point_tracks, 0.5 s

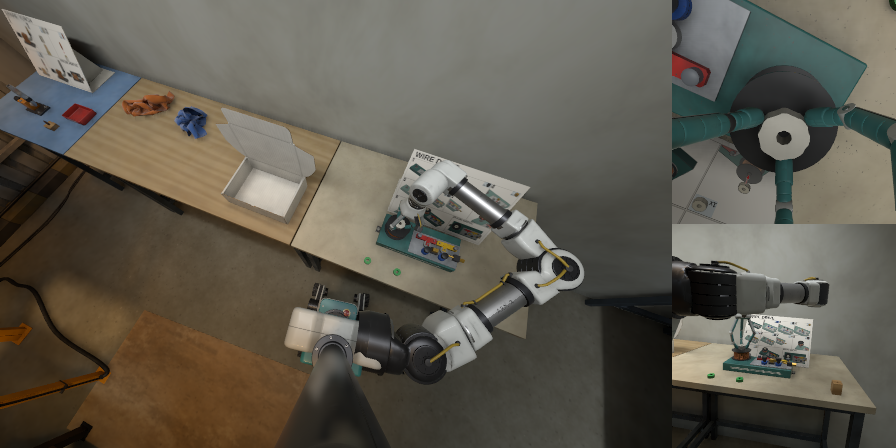R 259 1 906, 0 35 94, -90 -41 15, 40, tips 0 -26 199, 21 14 200, -24 14 200. Base. Camera 955, 0 -36 -93
0: (408.2, 211.3, 0.794)
1: (406.2, 226.3, 0.901)
2: (392.1, 220.2, 0.910)
3: (0.000, -0.026, 0.199)
4: (0.021, 0.014, 0.200)
5: (-0.024, 0.014, 0.200)
base: (0.000, 0.000, 0.000)

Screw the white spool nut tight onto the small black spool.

0: (408.1, 210.8, 0.795)
1: (406.2, 218.1, 0.915)
2: (392.1, 228.1, 0.899)
3: (0.000, -0.034, 0.199)
4: (0.030, 0.017, 0.199)
5: (-0.031, 0.017, 0.199)
